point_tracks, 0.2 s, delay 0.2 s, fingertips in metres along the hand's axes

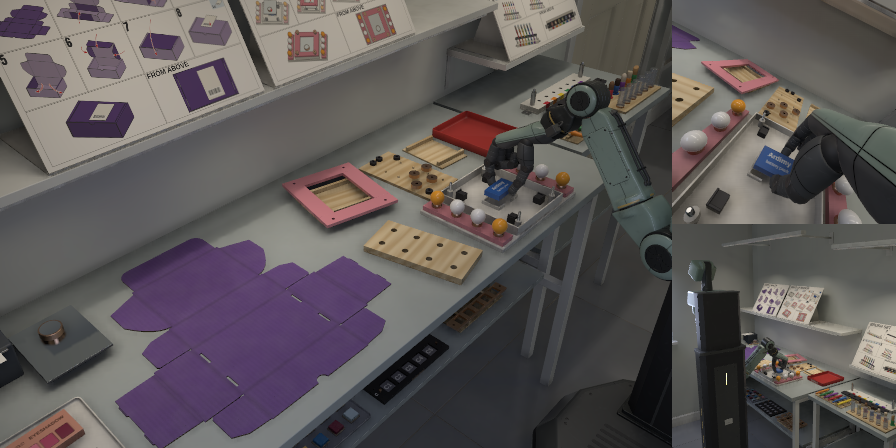R 382 -92 1477, -13 89 43, -71 -39 59, 19, tips 19 32 148, 20 85 150, 8 54 76, -13 52 67. Base. Camera 1623, -2 -82 -57
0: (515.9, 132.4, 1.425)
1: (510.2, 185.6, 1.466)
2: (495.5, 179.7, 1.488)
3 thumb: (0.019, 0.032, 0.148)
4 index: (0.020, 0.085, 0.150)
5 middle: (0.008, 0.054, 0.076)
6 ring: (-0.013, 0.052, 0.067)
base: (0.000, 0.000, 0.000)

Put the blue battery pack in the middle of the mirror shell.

0: (515.7, 133.5, 1.426)
1: (507.2, 185.5, 1.471)
2: (498.1, 181.8, 1.485)
3 thumb: (0.021, 0.047, 0.145)
4 index: (0.022, 0.071, 0.147)
5 middle: (0.008, 0.053, 0.077)
